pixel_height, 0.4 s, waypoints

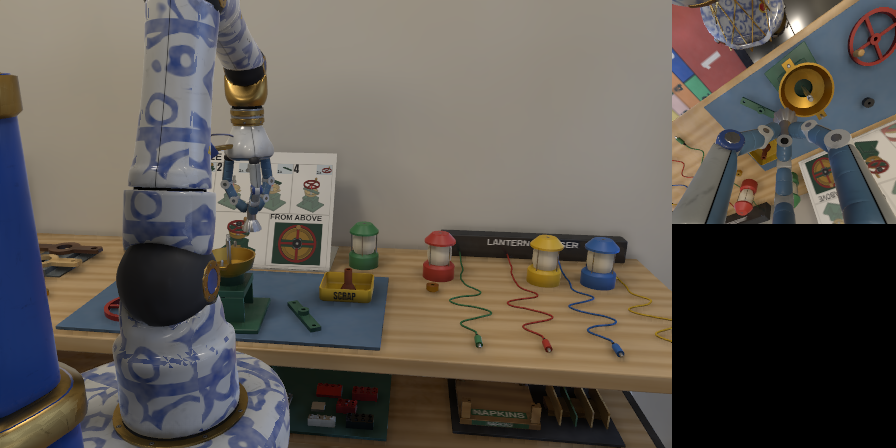R -157 267 1036, 1 100 -1, -36 1 93, 11, tips 0 -12 146, 12 7 146, -12 7 146. Base. Camera 503, 0 28 96, 100 0 0

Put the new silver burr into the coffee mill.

R226202239500495501489t500511494i488492493m513491492
